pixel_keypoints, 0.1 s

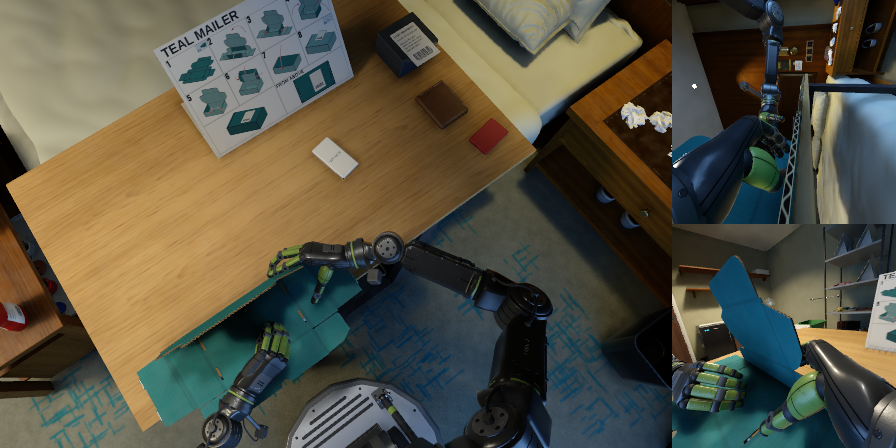R -91 134 1059, -60 70 38, -80 -56 -24, 96, tips 15 -11 123, 21 104 125, 4 104 125, -13 105 122, -28 103 103. L -144 242 1083, -7 -70 71, -84 42 33, 19, tips 12 -30 124, 21 -64 125, 4 -64 126, -12 -65 122, -28 -67 109. Base. Camera 1125, 1 -30 -95

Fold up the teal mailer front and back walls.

R488537498481607514435574505t500500500i500497501m500500500r500500500l499501499 L433735508426669511445656506t517515502i500500500m500500500r500500500l500500500 B500500500
